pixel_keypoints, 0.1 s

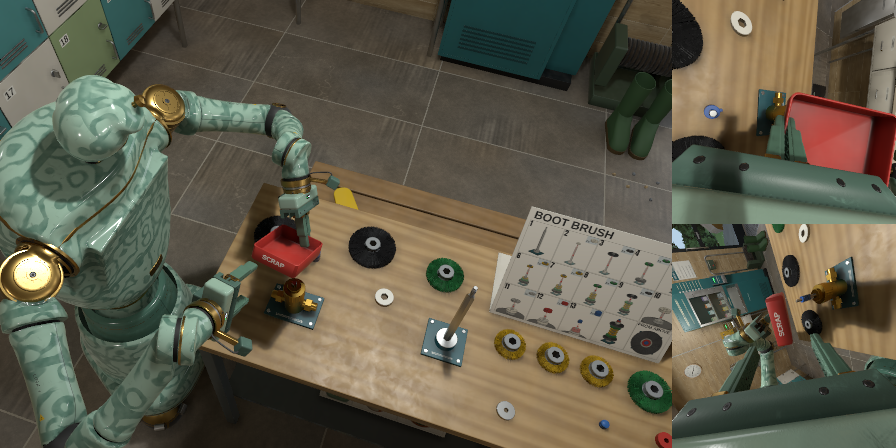R -176 118 1032, 38 -33 87, -28 85 44, 72. L -71 39 1233, 13 95 29, -37 32 -87, 2. Base. Camera 1994, 6 -58 -82

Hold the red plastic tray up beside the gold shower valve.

R383621522422553521413605518 L461450500468525502471522497 B500500500
